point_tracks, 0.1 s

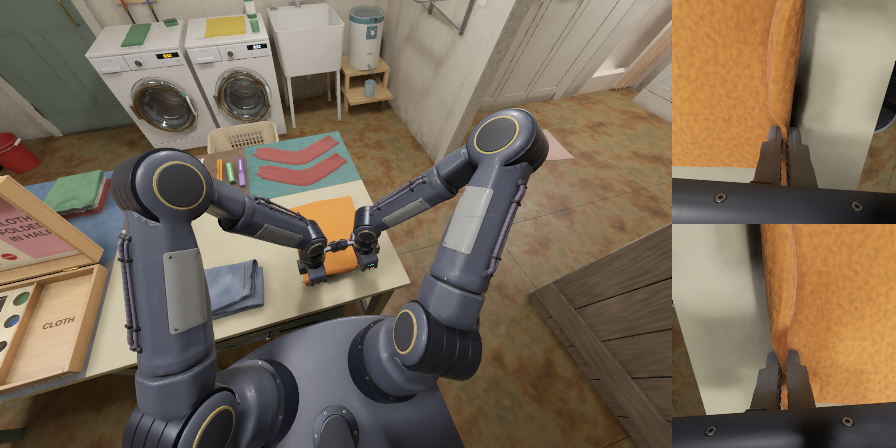R 81 132 778, 2 60 80, -28 -77 58, 5. L -60 168 752, 1 60 80, 28 76 -58, 4. Base. Head -16 56. Camera 1556, 0 -56 -83
0: (363.2, 244.5, 0.681)
1: (361.6, 267.5, 0.770)
2: (358.9, 260.7, 0.785)
10: (312.4, 258.2, 0.656)
11: (316.6, 280.5, 0.744)
12: (314.8, 273.5, 0.759)
base: (0.000, 0.000, 0.000)
head: (-0.282, 0.971)

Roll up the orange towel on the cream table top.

0: (363.2, 244.6, 0.682)
1: (362.5, 269.8, 0.766)
2: (358.1, 258.7, 0.790)
10: (312.2, 258.1, 0.656)
11: (317.2, 283.0, 0.740)
12: (314.1, 271.2, 0.764)
